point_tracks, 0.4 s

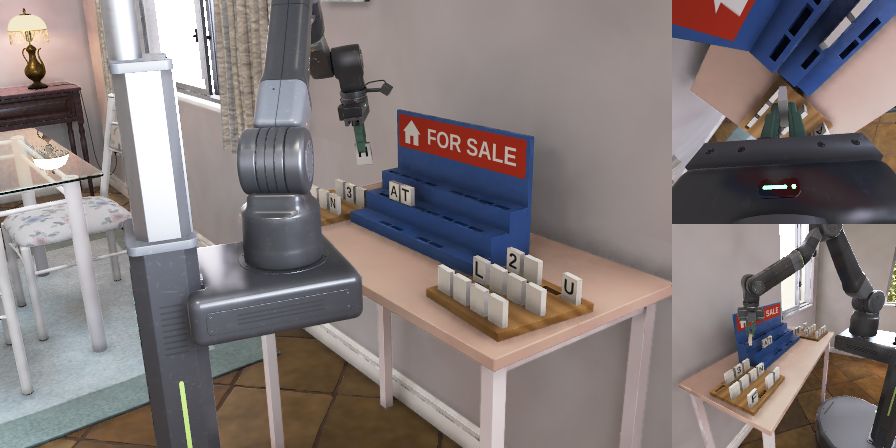R 68 -203 1855, 17 90 40, -19 43 -88, 11. Base. Camera 1391, -5 -94 -33
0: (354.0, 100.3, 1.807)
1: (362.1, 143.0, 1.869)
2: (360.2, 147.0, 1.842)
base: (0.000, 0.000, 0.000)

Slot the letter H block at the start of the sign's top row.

0: (374.1, 98.9, 1.786)
1: (385.2, 142.2, 1.840)
2: (379.6, 145.0, 1.830)
